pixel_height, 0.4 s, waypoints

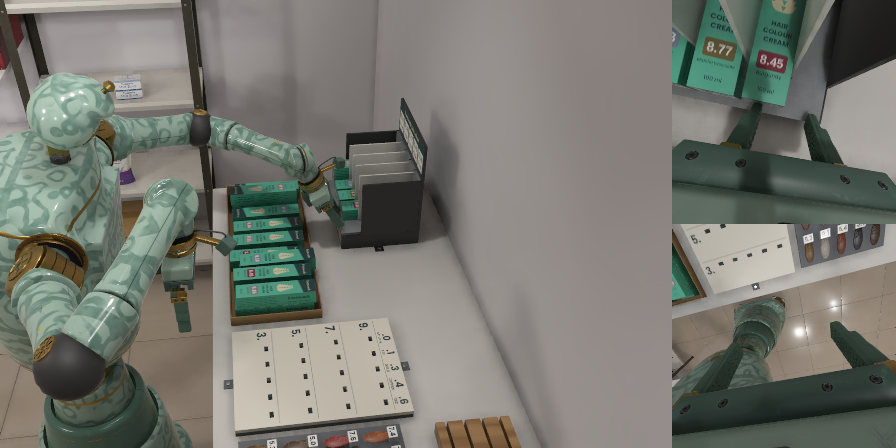R -254 834 894, 0 100 0, 13 0 -99, 110. L 14 1089 1503, 48 87 7, 15 0 -99, 54. Base. Camera 1140, 1 60 80, 100 -1 0

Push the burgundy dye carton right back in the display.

R185300306 L334213058500500499500 B500500500
